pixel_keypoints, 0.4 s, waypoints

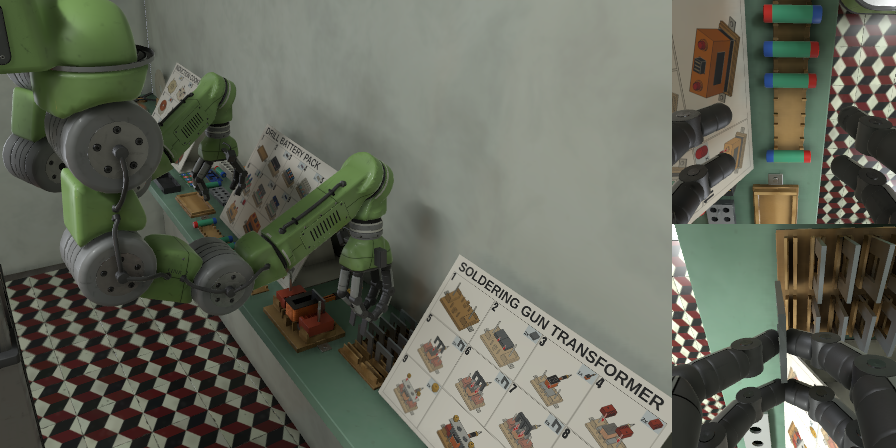R 57 162 1085, 2 96 29, 85 -17 51, 0, tips 18 -7 145, 18 6 146, -18 5 145, -18 -4 145. L -294 -85 1479, -6 88 47, -86 20 -48, 66, tips 18 41 146, 18 -41 146, -18 -41 146, -18 41 147. Base. Camera 787, 6 -88 -47

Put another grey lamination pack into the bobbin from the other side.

R478483594477569593486565592t500529481i500458465m500460467r500541466 L382382501367454500402444502t500500500i500499500m500500500r500500500
